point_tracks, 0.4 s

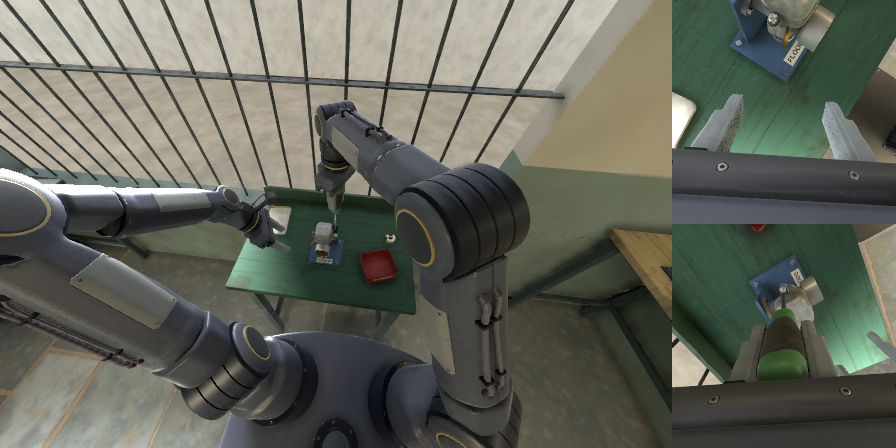R 0 -61 613, 0 62 79, -53 67 -52, 29. L -163 44 690, 47 40 79, 34 74 -58, 70. Base. Head 9 52. Camera 1534, 0 -61 -79
0: (335.4, 164.5, 0.518)
1: (339.8, 195.2, 0.625)
2: (330.3, 206.1, 0.600)
10: (252.4, 221.5, 0.595)
11: (285.2, 249.1, 0.664)
12: (279.2, 226.2, 0.716)
base: (0.000, 0.000, 0.000)
head: (0.155, 0.907)

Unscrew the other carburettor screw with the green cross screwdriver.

0: (335.1, 167.8, 0.525)
1: (339.4, 199.1, 0.629)
2: (330.4, 207.0, 0.610)
